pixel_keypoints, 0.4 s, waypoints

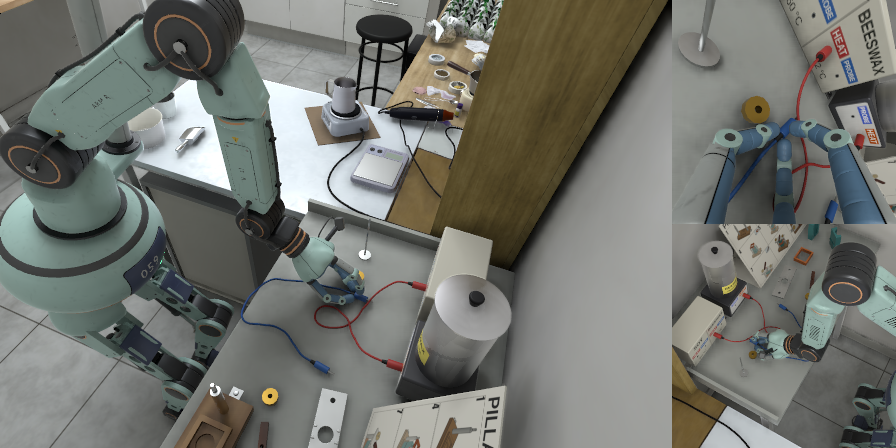R 35 140 858, 71 63 32, 1 44 -90, 14, tips 0 -14 146, 14 7 147, -12 7 146. Base. Camera 745, 4 -67 -74

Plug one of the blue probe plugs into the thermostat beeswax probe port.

R474546501515593498516604504t500507499i503502500m505496497 B500500500
